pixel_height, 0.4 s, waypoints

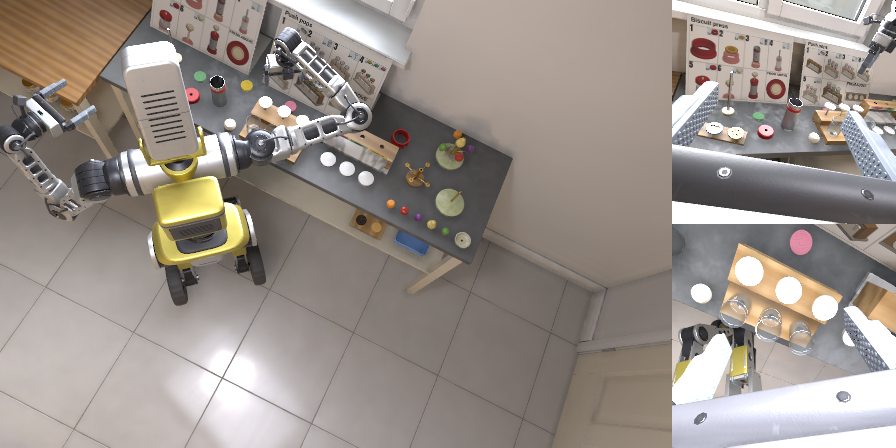R 34 1452 956, -1 100 5, 97 -1 22, 101. L -545 1359 787, 66 12 74, 75 -3 -66, 110. Base. Camera 1734, 13 94 31, 99 -14 0

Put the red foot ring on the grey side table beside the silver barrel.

R316080299504557489500 L076096375 B500500500
